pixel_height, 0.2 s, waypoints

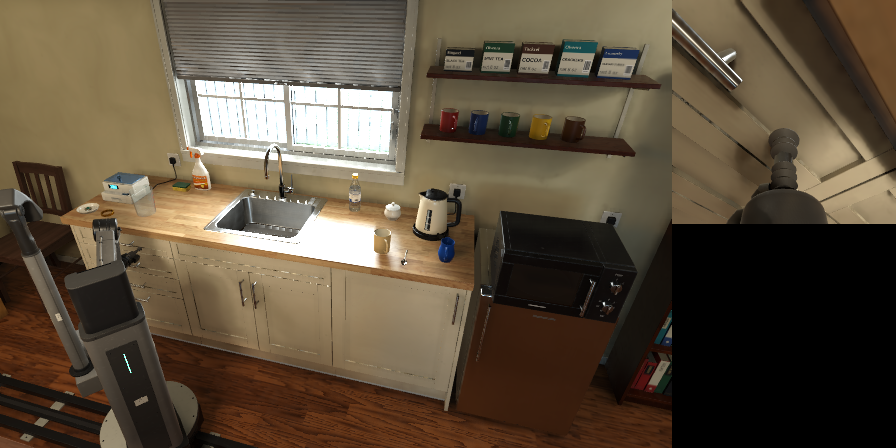R -1060 1255 1888, 27 0 96, 42 -90 -12, 40. Base. Camera 1288, 0 51 86, 100 1 0

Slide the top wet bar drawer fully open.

R142245034500501501460 B500500500
